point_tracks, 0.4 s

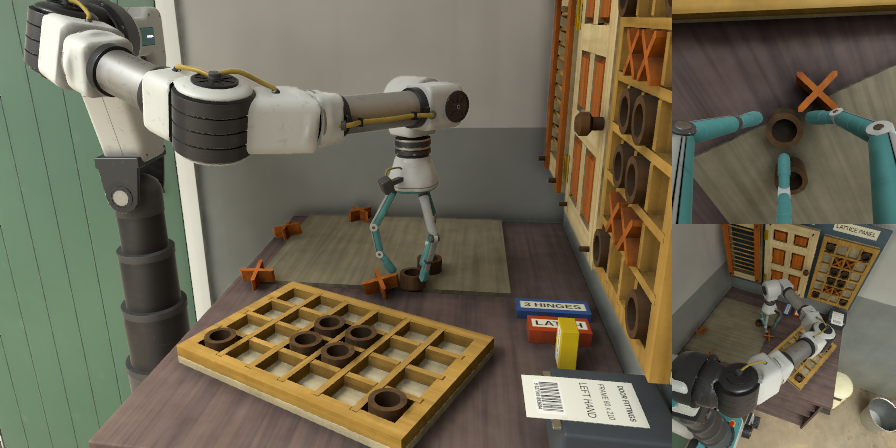R 136 77 1046, 4 95 32, -37 -28 89, 58, tips 0 -35 199, 31 18 199, -30 18 199. Base. Camera 458, -4 -95 -32
0: (411.9, 201.6, 1.007)
1: (423.2, 274.6, 1.011)
2: (401.8, 259.3, 1.080)
3: (0.000, -0.035, 0.199)
4: (0.031, 0.018, 0.199)
5: (-0.030, 0.018, 0.199)
base: (0.000, 0.000, 0.000)

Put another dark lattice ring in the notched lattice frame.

0: (411.9, 205.4, 1.009)
1: (422.9, 278.0, 1.014)
2: (402.2, 262.9, 1.081)
3: (0.000, -0.033, 0.199)
4: (0.029, 0.017, 0.199)
5: (-0.028, 0.017, 0.199)
